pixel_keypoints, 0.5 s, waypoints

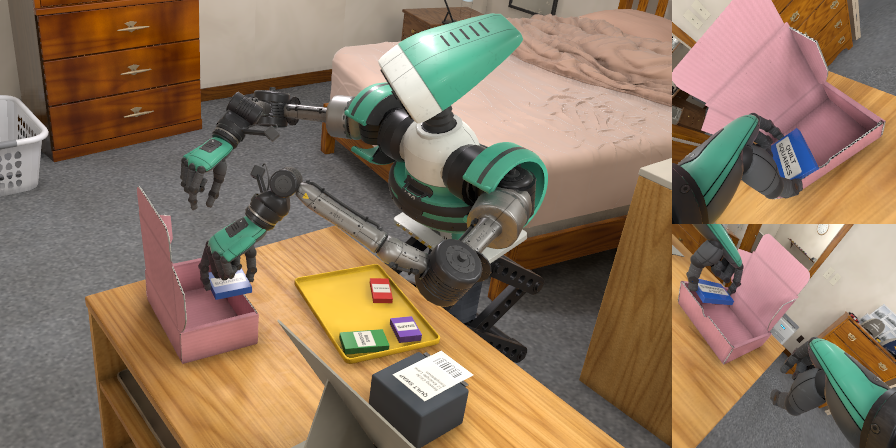R -282 -46 1602, -19 94 29, -57 13 -81, 17, tips 15 24 125, 15 69 125, 6 43 74, -10 41 66, -21 39 60. L -199 103 1403, -6 86 50, 92 -16 37, 44, tips 15 -6 124, 15 -85 125, 6 -44 63, -10 -43 55, -22 -41 51. Base. Camera 1717, 7 -87 -49

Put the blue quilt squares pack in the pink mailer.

R375385500373465502359468498t500499500i500500500m500500500r500499499l500500500 L372564512385639510360649512t501487500i501513499m500500500r500500500l500500500 B500500500
